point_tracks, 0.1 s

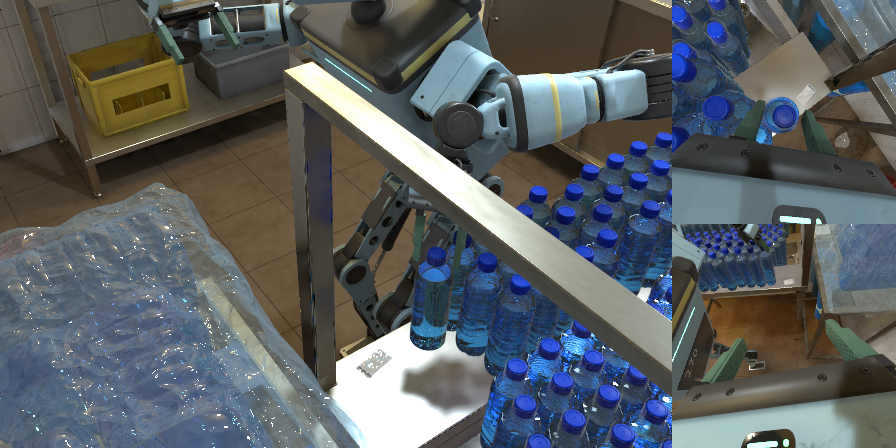R -241 -325 1281, 50 86 -11, -75 37 -55, 110. L 159 51 1085, -12 97 19, -97 -16 20, 52. Camera 949, -1 -76 -65
0: (174.8, -4.4, 1.294)
1: (234.4, 40.8, 1.317)
2: (174.9, 56.5, 1.245)
10: (447.3, 180.2, 1.062)
11: (413.3, 251.3, 1.092)
12: (458.6, 258.9, 1.078)

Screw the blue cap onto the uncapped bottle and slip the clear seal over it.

10: (447.5, 178.1, 1.059)
11: (413.4, 249.5, 1.089)
12: (458.9, 257.1, 1.075)
